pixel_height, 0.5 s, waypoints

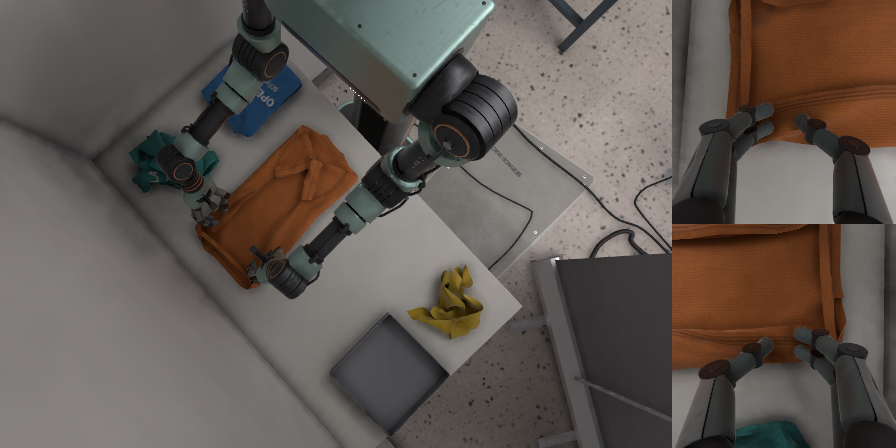R -319 1284 161, 20 90 -39, -69 -16 -70, 22, tips 0 -20 146, 12 19 147, -12 19 147. L -196 1283 32, -40 90 19, 70 16 70, 23, tips 0 21 145, 12 -19 146, -12 -19 147. Base. Camera 1322, 0 99 10, 100 0 0

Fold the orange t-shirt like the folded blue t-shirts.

R218215023501500501501t500500500i500501500m500500500 L260261024501500501501i500499500m500500500 B499500500
